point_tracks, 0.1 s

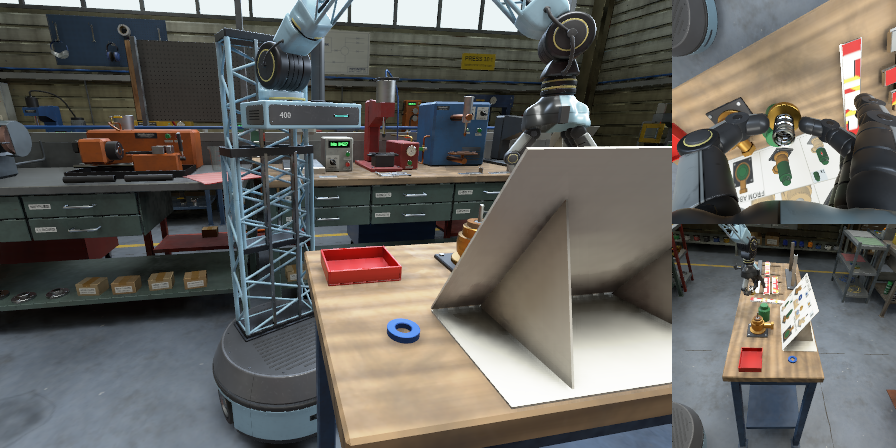R 450 -88 706, 2 97 24, 95 6 -30, 36, tips 0 -30 159, 30 99 175, 0 29 160, -30 99 175. Camera 287, 0 -96 -29
0: (552.3, 124.0, 0.677)
1: (529.8, 181.9, 0.714)
2: (559.4, 182.5, 0.698)
3: (0.000, -0.030, 0.159)
4: (0.030, 0.099, 0.175)
5: (0.000, 0.029, 0.160)
6: (-0.030, 0.099, 0.175)

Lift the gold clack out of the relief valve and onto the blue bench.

0: (554.7, 131.2, 0.688)
1: (536.7, 188.0, 0.725)
2: (559.0, 188.7, 0.707)
3: (0.000, -0.024, 0.156)
5: (0.000, 0.018, 0.156)
